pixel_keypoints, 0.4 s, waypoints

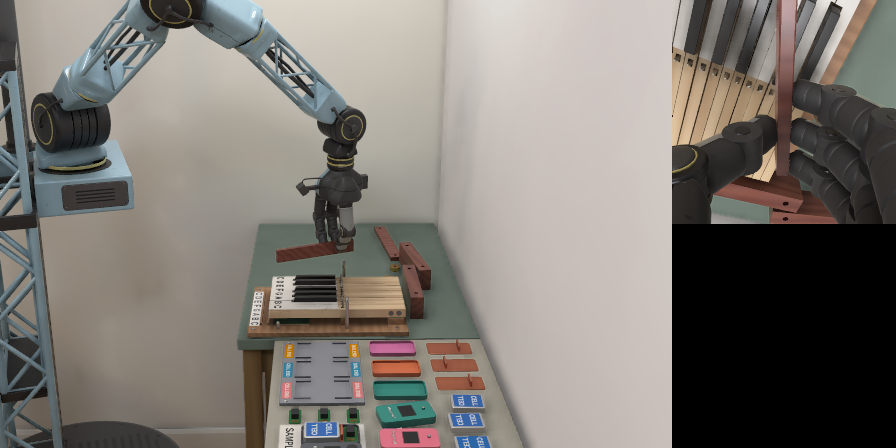R 6 37 1984, -2 92 40, -36 -38 85, 4, tips 0 -15 175, 30 11 178, 0 12 178, -30 13 178. Camera 833, 0 -95 -32

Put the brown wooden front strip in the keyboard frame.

R470442520468516522463512516t500528484i500484493m500485493r500486494
